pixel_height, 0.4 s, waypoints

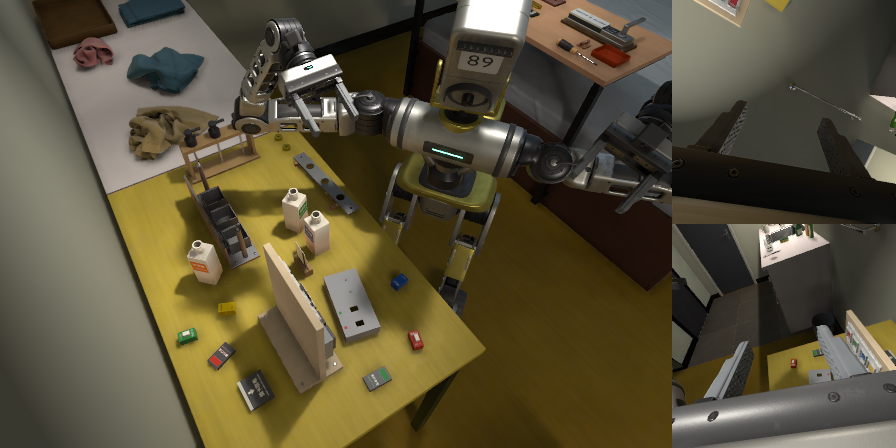R -5 507 635, 47 34 -82, -88 7 -47, 70. L 428 516 476, -70 36 -62, 71 20 -68, 77. Base. Camera 995, 0 79 62, 100 0 0

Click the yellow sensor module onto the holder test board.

R319144457551523491482 L561257351550503500475 B500500500
